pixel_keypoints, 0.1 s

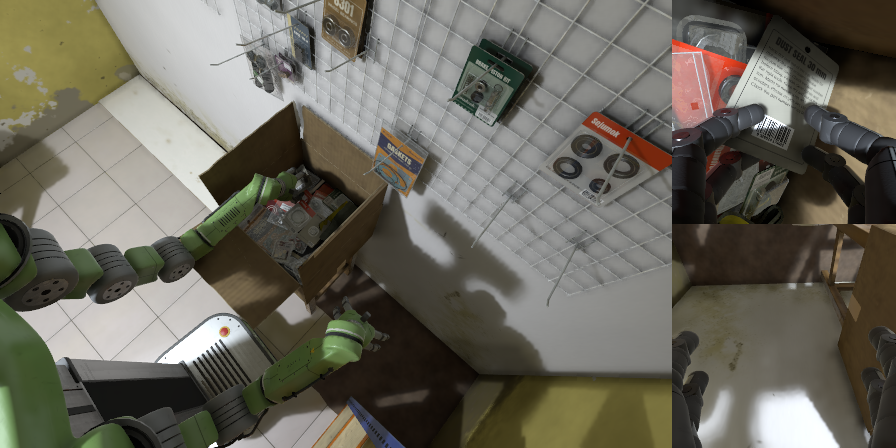R 68 270 988, 21 12 97, -73 -64 23, 126, tips 18 -74 147, 18 74 147, -18 74 147, -18 -74 147. L -129 -137 1277, 35 -15 92, 31 -91 -27, 30, tips 19 23 147, 18 -23 146, -18 -25 147, -18 23 147. Camera 1913, 3 -37 -93

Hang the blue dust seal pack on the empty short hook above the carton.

R517657500 L446443501466429500461452502t500500500i500489503m500508498r500500500
